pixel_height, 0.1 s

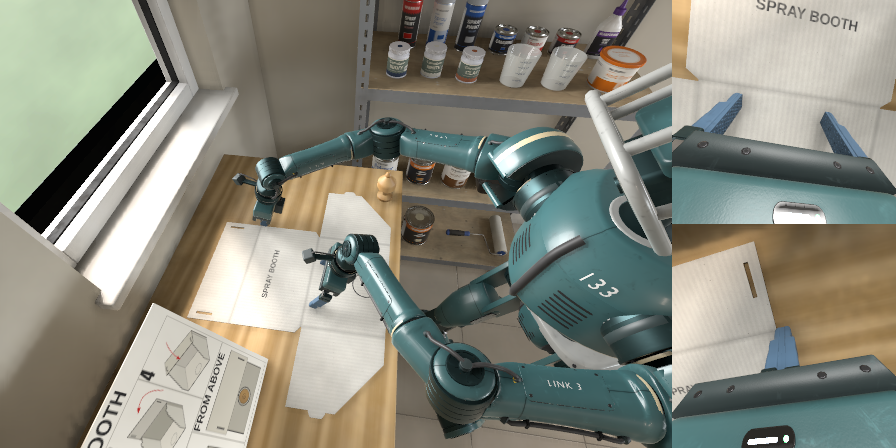R -208 768 584, -24 97 4, 14 -1 99, 0. L -42 765 387, -44 89 9, 20 0 98, 110. Base. Camera 783, 0 80 60, 100 0 0

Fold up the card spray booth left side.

R262222019499500500501 L319285000500500497500 B500500500
